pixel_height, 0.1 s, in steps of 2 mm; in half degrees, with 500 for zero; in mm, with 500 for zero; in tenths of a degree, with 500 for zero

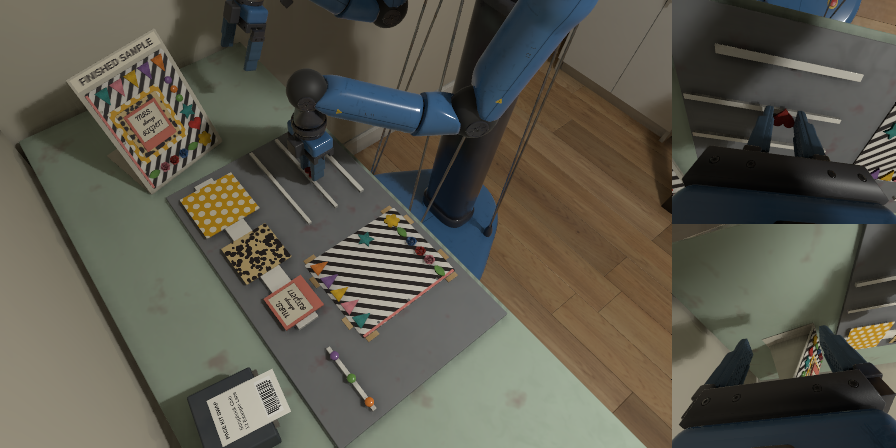R -225 739 934, -30 93 -22, 59 0 -81, 94. L -55 842 680, 0 100 0, 60 0 -80, 30. Base. Camera 1692, 0 84 54, 100 0 0

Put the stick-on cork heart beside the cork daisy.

R238052477 L325177428500500500494 B500500500
